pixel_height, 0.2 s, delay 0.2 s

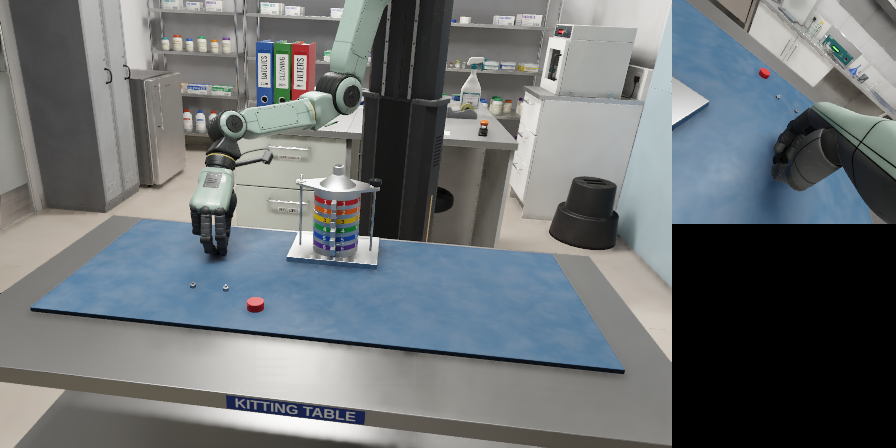R -232 481 1024, 0 100 0, -14 0 -99, 17, tips 19 38 148, 31 73 150, 8 75 150, -13 49 74. Base. Camera 510, 2 38 92, 100 -4 0

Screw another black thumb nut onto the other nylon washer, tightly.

R219236046500500500485t501512496i499493498m500493498r500501496 B500500500
